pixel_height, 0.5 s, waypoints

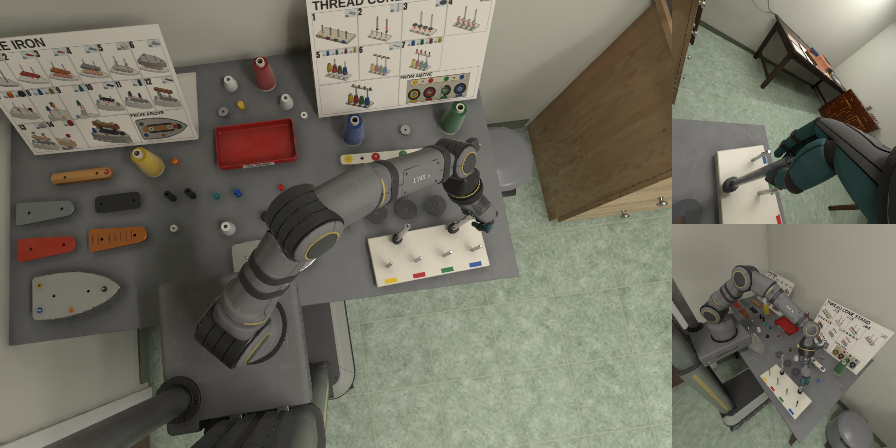R 291 923 203, -1 100 0, 75 0 -66, 17, tips 13 24 104, 18 54 106, 4 54 105. Base. Camera 1095, 0 98 20, 100 0 0

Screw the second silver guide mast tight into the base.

R469215171501363500499t500500500i500500500m500500500 B500500500
